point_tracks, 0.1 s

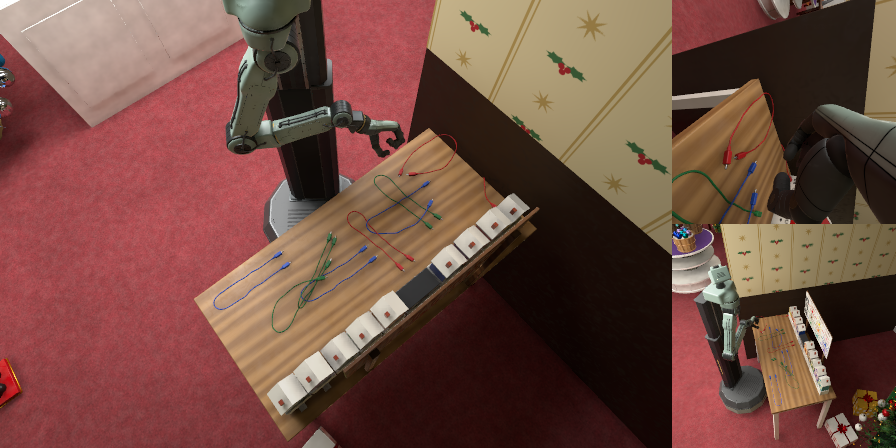R 208 -259 1541, 44 77 47, 79 -58 20, 10, tips 22 36 129, 24 77 131, 8 53 90, -13 48 80. Base. Camera 1485, -4 -38 -92
0: (379.5, 122.3, 1.485)
1: (389.2, 153.6, 1.538)
2: (395.5, 149.2, 1.544)
3: (0.022, 0.036, 0.129)
4: (0.024, 0.077, 0.131)
5: (0.008, 0.053, 0.090)
6: (-0.013, 0.048, 0.080)
base: (0.000, 0.000, 0.000)

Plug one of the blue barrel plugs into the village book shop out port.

0: (379.4, 123.0, 1.489)
1: (389.1, 154.2, 1.542)
2: (395.3, 149.8, 1.548)
4: (0.023, 0.077, 0.130)
5: (0.007, 0.053, 0.089)
6: (-0.013, 0.049, 0.080)
